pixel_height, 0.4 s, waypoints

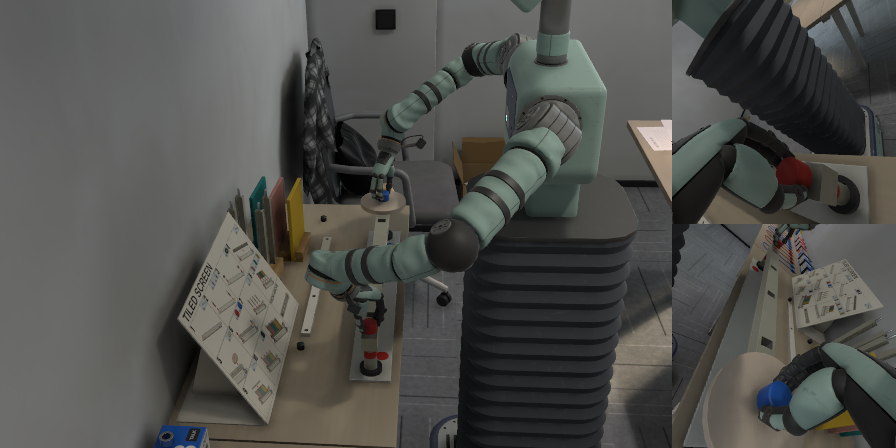R 88 1000 1923, 2 100 1, -57 1 -82, 24, tips 15 21 104, 18 58 105, 4 58 105. L 28 1013 1355, 0 100 1, -76 1 -65, 24, tips 12 -20 104, 18 -57 105, 4 -56 105. Base. Camera 1146, -2 49 87, 100 4 0

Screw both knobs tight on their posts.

R382193146500589502485t499517495i499485495m500492497 L369324133498591500485t503481495i499514496m500508497
